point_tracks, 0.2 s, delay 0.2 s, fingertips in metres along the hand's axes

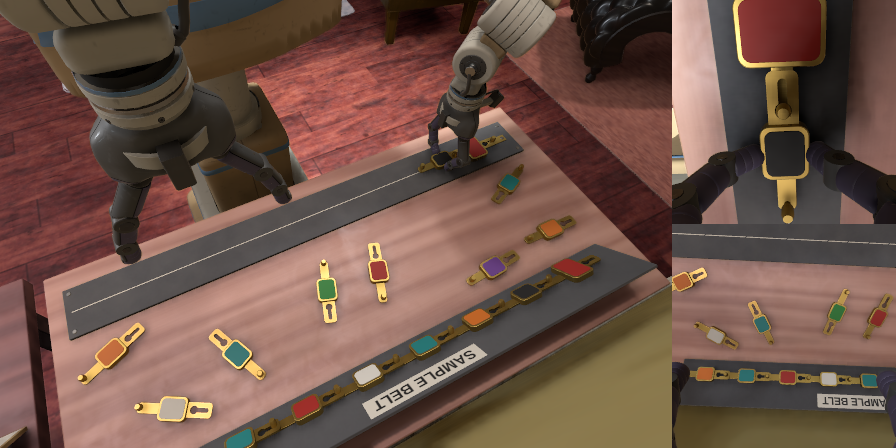R -119 -3 375, -1 51 86, 90 -37 24, 126, tips 0 -74 146, 0 74 147. L 214 -135 802, -1 51 86, 44 78 -45, 27, tips 0 23 145, 0 -21 145. Base. Camera 644, 1 -51 -86
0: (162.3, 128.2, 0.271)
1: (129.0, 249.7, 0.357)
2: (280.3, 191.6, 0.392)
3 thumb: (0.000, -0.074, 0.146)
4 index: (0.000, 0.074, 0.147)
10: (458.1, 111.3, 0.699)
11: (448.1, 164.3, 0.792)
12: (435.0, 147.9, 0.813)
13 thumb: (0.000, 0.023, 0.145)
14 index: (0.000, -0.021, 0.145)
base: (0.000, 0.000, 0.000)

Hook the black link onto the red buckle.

0: (161.9, 128.2, 0.271)
1: (128.8, 249.8, 0.357)
2: (280.2, 191.7, 0.392)
10: (454.7, 113.7, 0.700)
11: (443.1, 163.7, 0.796)
12: (434.1, 152.4, 0.810)
13 thumb: (0.000, 0.000, 0.136)
14 index: (0.000, 0.011, 0.130)
